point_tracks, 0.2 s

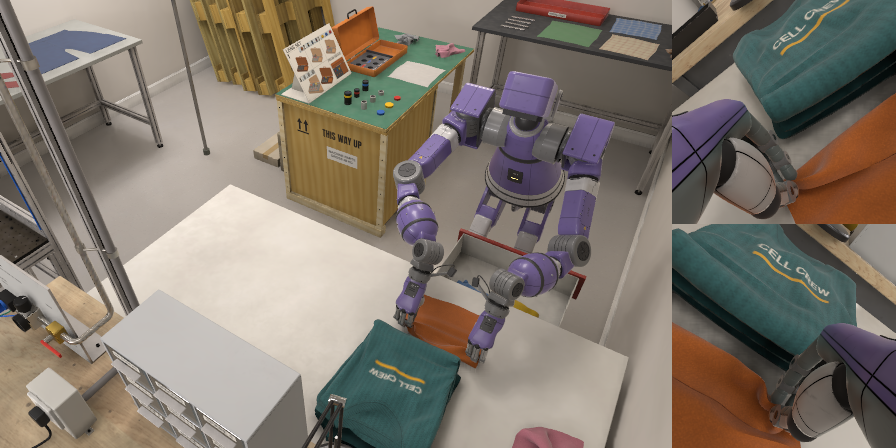R 223 289 1518, 2 75 67, -55 56 -61, 1, tips 16 41 123, 21 57 125, 4 57 125, -13 54 121. L 389 360 1432, 2 75 67, 56 -56 61, 0, tips 16 -42 122, 21 -57 125, 4 -56 124, -12 -54 122. Base. Camera 2067, -2 -75 -67
0: (412.9, 293.7, 1.438)
1: (411.2, 317.5, 1.524)
2: (408.0, 322.3, 1.511)
3: (0.016, 0.041, 0.123)
4: (0.021, 0.057, 0.125)
5: (0.004, 0.057, 0.125)
6: (-0.013, 0.054, 0.121)
10: (480.6, 324.8, 1.352)
11: (474.6, 348.4, 1.438)
12: (471.9, 353.5, 1.426)
13: (0.016, -0.042, 0.122)
14: (0.021, -0.057, 0.125)
15: (0.004, -0.056, 0.124)
16: (-0.012, -0.054, 0.122)
base: (0.000, 0.000, 0.000)

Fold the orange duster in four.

0: (412.9, 293.7, 1.438)
1: (412.6, 315.5, 1.530)
2: (406.5, 324.4, 1.506)
3: (0.015, 0.029, 0.124)
4: (0.021, 0.065, 0.126)
5: (0.004, 0.065, 0.125)
6: (-0.012, 0.063, 0.121)
10: (480.6, 324.8, 1.352)
11: (476.0, 346.0, 1.444)
12: (470.5, 356.0, 1.420)
13: (0.015, -0.029, 0.124)
14: (0.021, -0.065, 0.125)
15: (0.004, -0.065, 0.125)
16: (-0.013, -0.065, 0.122)
